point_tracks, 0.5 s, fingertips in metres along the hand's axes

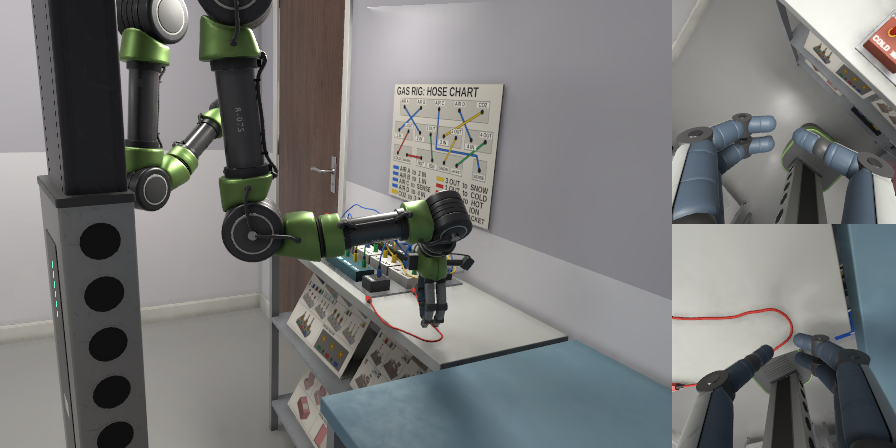R 186 186 1058, -2 97 25, 15 25 -96, 22, tips 0 -20 146, 12 19 147, -12 19 147. L -262 -98 1499, -13 83 55, 87 36 -34, 16, tips 0 17 130, 12 -16 131, -12 -16 130. Base. Camera 1334, 3 -97 -24
0: (430.0, 258.5, 1.028)
1: (423.2, 310.5, 1.078)
2: (429.7, 319.1, 1.038)
3 thumb: (0.000, -0.020, 0.146)
4 index: (0.012, 0.019, 0.147)
5 middle: (-0.012, 0.019, 0.147)
10: (245.6, 151.1, 1.433)
11: (249.1, 190.9, 1.493)
12: (238.9, 186.6, 1.505)
13 thumb: (0.000, 0.017, 0.130)
14 index: (0.012, -0.016, 0.131)
15 middle: (-0.012, -0.016, 0.130)
base: (0.000, 0.000, 0.000)

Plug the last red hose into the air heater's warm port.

0: (441.4, 265.1, 1.023)
1: (432.0, 317.0, 1.073)
2: (442.8, 325.7, 1.035)
10: (245.6, 151.1, 1.433)
11: (249.0, 190.9, 1.492)
12: (238.9, 186.6, 1.505)
13 thumb: (0.000, 0.018, 0.130)
15 middle: (-0.012, -0.015, 0.131)
